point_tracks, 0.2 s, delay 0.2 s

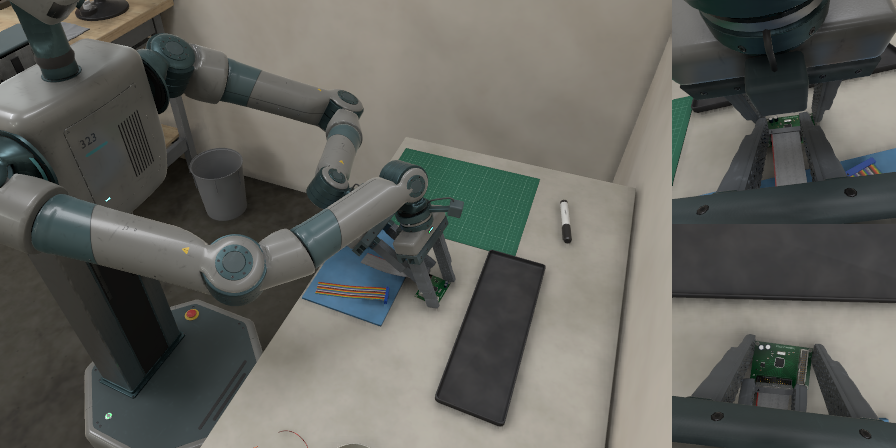R 213 132 1103, 35 81 47, -54 59 -60, 69. L 179 94 1106, 76 65 -4, -53 59 -61, 38. Camera 872, -4 -73 -68
0: (423.2, 241.2, 1.046)
1: (448.5, 273.7, 1.129)
2: (430.0, 302.4, 1.076)
10: (377.7, 230.8, 1.110)
11: (416.1, 278.1, 1.089)
12: (428.4, 260.1, 1.124)

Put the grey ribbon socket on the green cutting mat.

0: (423.4, 241.4, 1.046)
1: (447.4, 275.7, 1.126)
2: (431.5, 300.6, 1.080)
10: (376.9, 229.5, 1.108)
11: (416.0, 276.0, 1.088)
12: (427.1, 259.6, 1.120)
